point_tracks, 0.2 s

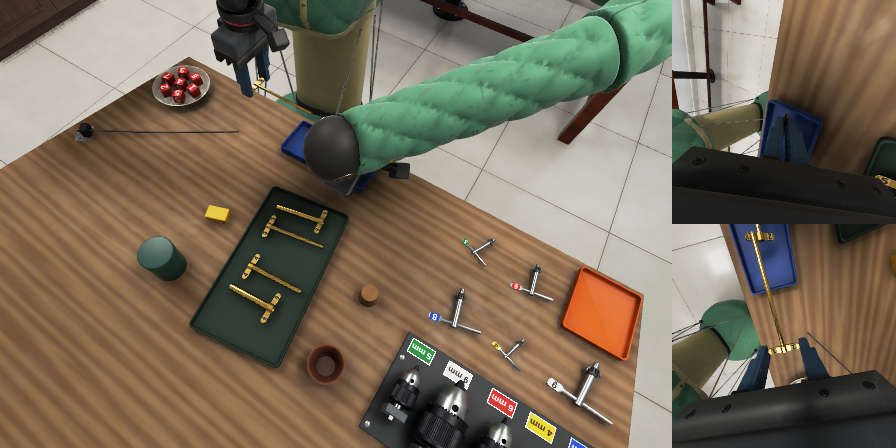R -150 -266 675, -5 44 90, -52 75 -40, 41. L 52 -111 690, 25 -5 97, -47 87 17, 5. Camera 604, 3 -45 -89
0: (242.7, 19.7, 0.567)
1: (264.3, 70.8, 0.687)
2: (244.3, 90.4, 0.663)
10: (348.4, 157.0, 0.575)
11: (358.8, 170.7, 0.693)
12: (365.3, 158.8, 0.688)

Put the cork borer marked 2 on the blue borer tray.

0: (244.1, 24.2, 0.574)
1: (263.7, 75.6, 0.692)
2: (247.1, 91.9, 0.671)
10: (348.6, 157.1, 0.574)
11: (359.6, 169.5, 0.692)
12: (364.6, 160.1, 0.689)
